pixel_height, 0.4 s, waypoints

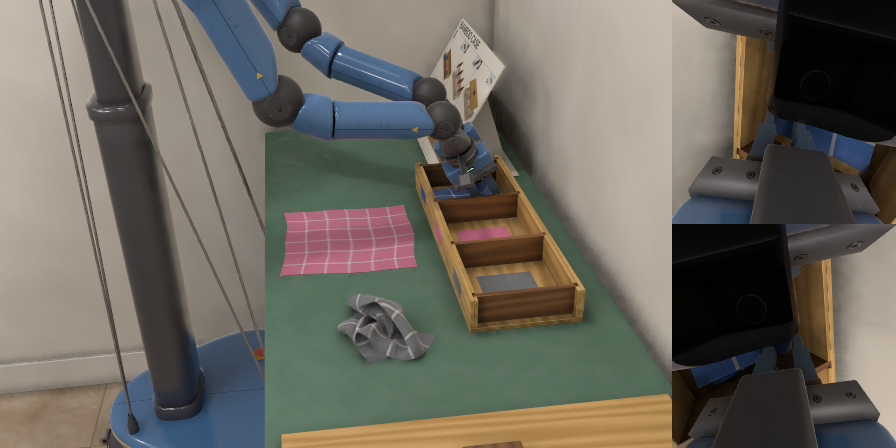R 267 787 1524, 46 87 16, 88 -47 6, 27. L 260 787 1618, 48 87 -9, -88 47 -6, 27. Base. Camera 825, -3 47 88, 100 7 0

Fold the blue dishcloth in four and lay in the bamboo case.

R488193052500500500500 L478173054500500500501 B500500500
